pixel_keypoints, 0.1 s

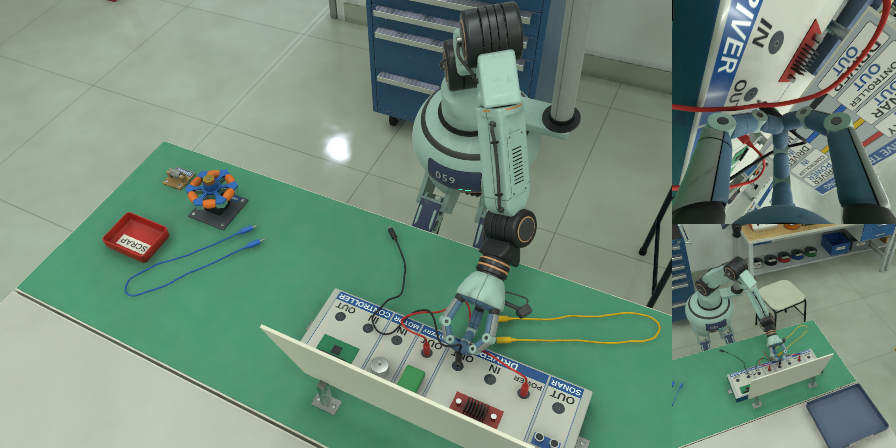R 228 233 1222, -39 92 -9, -30 -22 -93, 0, tips 0 -9 131, 8 0 135, -8 0 135. Base. Camera 1191, -9 -65 -75

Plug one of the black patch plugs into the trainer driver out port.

R646597500624688508620687491t500516488i470488469m530487468
